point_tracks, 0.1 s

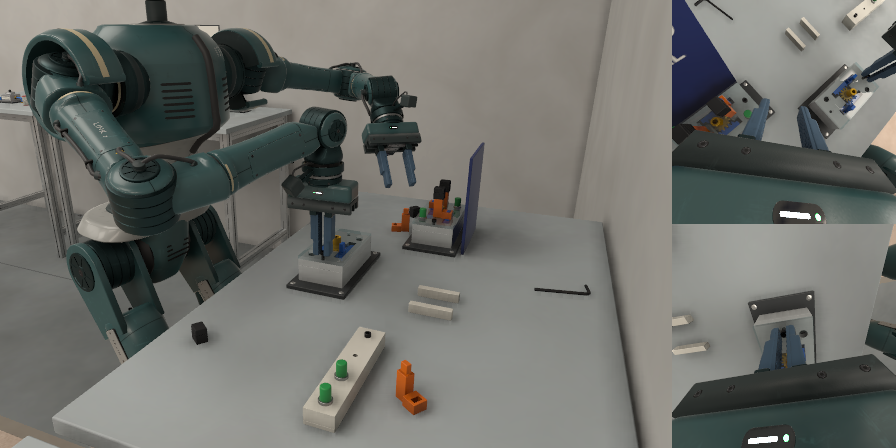R -23 41 926, -1 93 36, -95 -12 30, 8. L 129 -88 1074, 15 94 -31, -97 8 -23, 40. Base. Camera 438, 1 -94 -35
0: (322.0, 179.9, 0.883)
1: (329.7, 247.6, 0.922)
2: (314.3, 245.4, 0.930)
10: (388.0, 126.7, 1.112)
11: (384.7, 180.0, 1.067)
12: (412.7, 178.3, 1.081)
base: (0.000, 0.000, 0.000)

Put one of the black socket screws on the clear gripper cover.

0: (322.1, 179.9, 0.883)
1: (334.3, 245.9, 0.929)
2: (309.5, 247.1, 0.923)
10: (387.8, 126.8, 1.112)
11: (384.6, 180.1, 1.068)
12: (412.6, 178.4, 1.082)
